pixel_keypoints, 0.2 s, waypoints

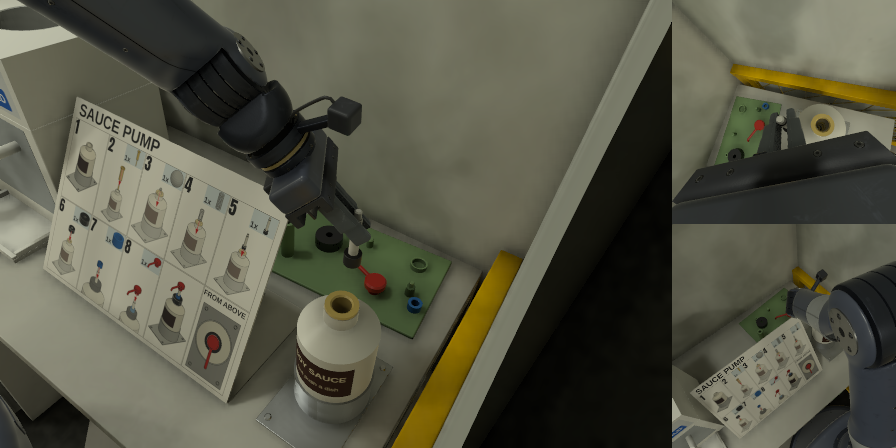R 26 5 532, 59 62 51, -5 66 -75, 11. Base. Camera 613, 7 -75 -66

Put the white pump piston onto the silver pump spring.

R447403491514500489514522495 B500500500
